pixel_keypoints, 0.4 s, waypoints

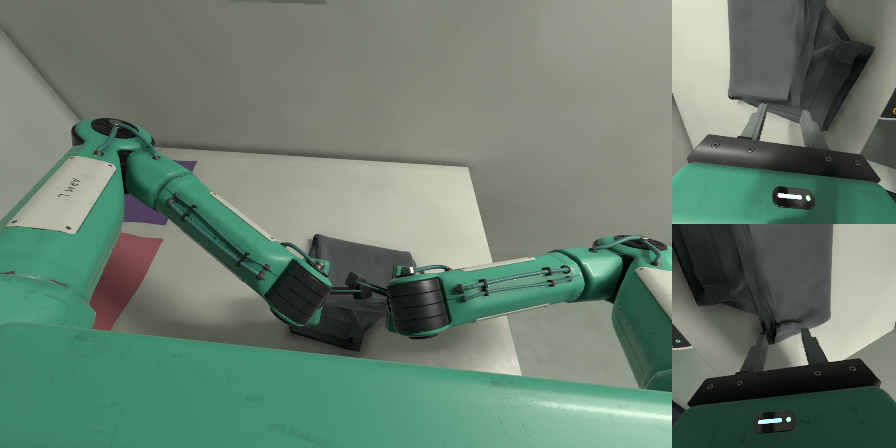R 128 153 583, 8 21 97, 17 -97 19, 50. L -37 141 595, 7 22 97, -18 96 -20, 50. Base. Head 6 54. Camera 1483, 0 -58 -82

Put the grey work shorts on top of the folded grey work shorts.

R573555552560603519564549544 L478540556480591523487538547 B500500500 E500500
